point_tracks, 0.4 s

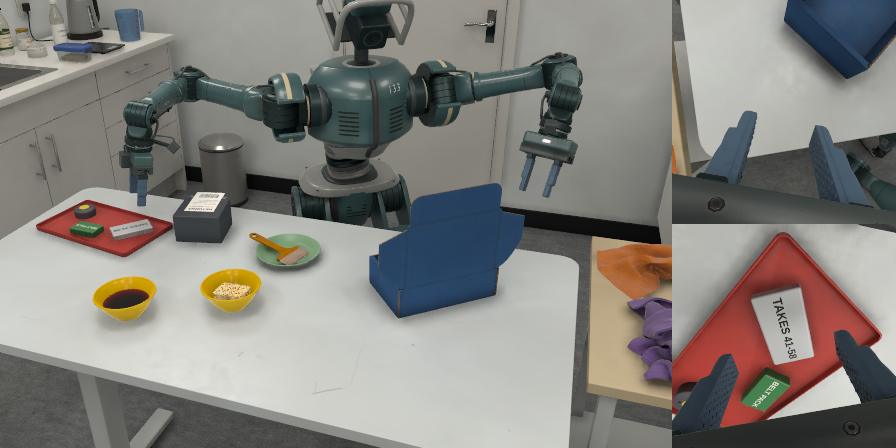R -504 -74 1691, -14 91 38, 46 40 -79, 80. L 448 -79 1499, -28 95 11, -77 -29 57, 45. Base. Camera 811, -2 -89 -46
0: (138.0, 148.6, 1.646)
1: (132.4, 186.8, 1.731)
2: (141.0, 201.2, 1.652)
10: (551.0, 136.2, 1.486)
11: (520.8, 184.1, 1.518)
12: (547.9, 191.6, 1.481)
base: (0.000, 0.000, 0.000)

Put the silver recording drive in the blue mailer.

0: (133.6, 178.6, 1.672)
1: (128.4, 214.7, 1.757)
2: (136.7, 230.3, 1.678)
10: (550.8, 136.2, 1.486)
11: (520.6, 184.2, 1.517)
12: (547.7, 191.6, 1.480)
